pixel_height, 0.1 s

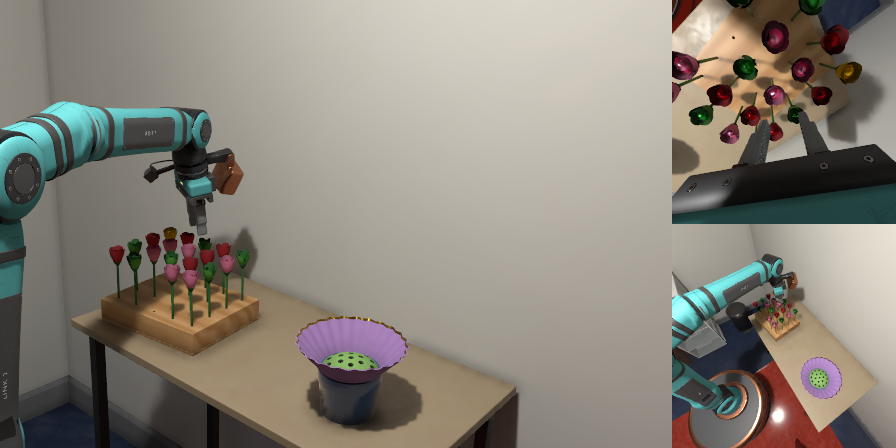R -274 520 1487, 7 98 16, -50 -11 86, 40. Base. Camera 735, 2 32 95, 100 -6 0

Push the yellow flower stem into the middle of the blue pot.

R179218207495503495500 B500500500
